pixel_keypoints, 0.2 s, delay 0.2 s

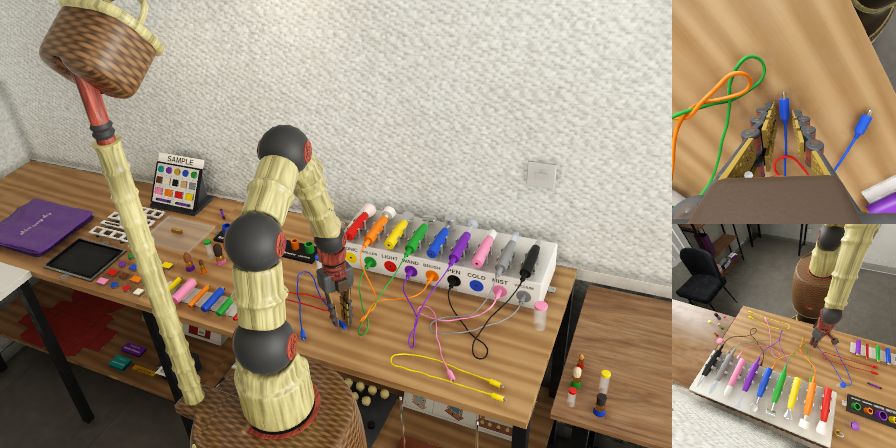R 14 267 1890, 10 83 55, -88 34 -33, 22. Base. Camera 1319, -11 -82 -57

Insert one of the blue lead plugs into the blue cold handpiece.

R499592502510636502497644502
